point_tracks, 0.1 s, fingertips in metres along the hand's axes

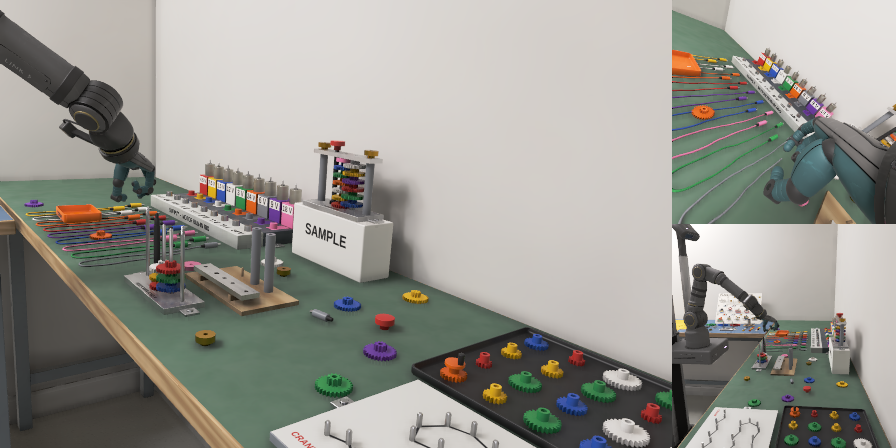R -378 -43 1064, -25 89 37, 52 -20 83, 15, tips 14 20 90, 14 59 92, 6 36 62. Base. Camera 333, 7 -97 -22
0: (139.0, 138.5, 1.019)
1: (123.2, 201.4, 1.050)
2: (138.4, 198.3, 1.078)
3 thumb: (0.014, 0.020, 0.090)
4 index: (0.014, 0.059, 0.092)
5 middle: (0.006, 0.036, 0.062)
base: (0.000, 0.000, 0.000)

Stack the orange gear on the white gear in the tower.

0: (129.8, 150.1, 1.089)
1: (113.0, 209.1, 1.114)
2: (125.3, 205.5, 1.145)
5 middle: (0.006, 0.037, 0.062)
